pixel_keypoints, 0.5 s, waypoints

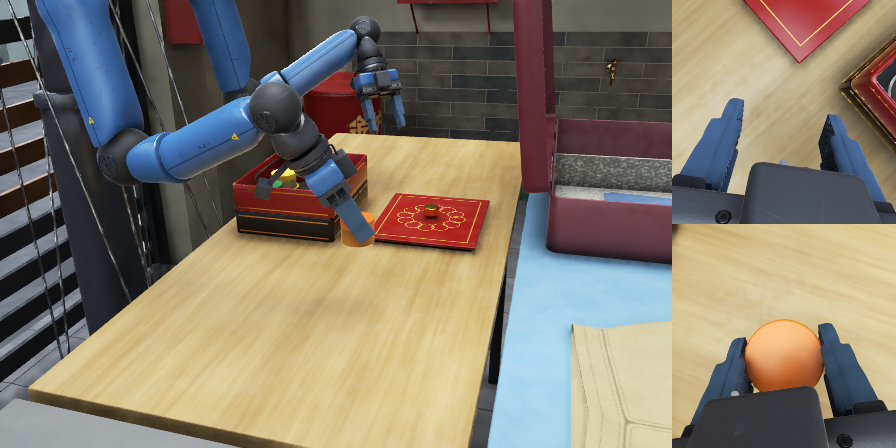R 35 1 999, 54 73 42, 19 38 -91, 52. L 117 -227 1481, 23 97 -7, -94 20 -29, 60. Base. Camera 526, -4 -92 -39

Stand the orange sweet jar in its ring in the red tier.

R461368613484436617504449642 L550273520547350522576343527 B500501500
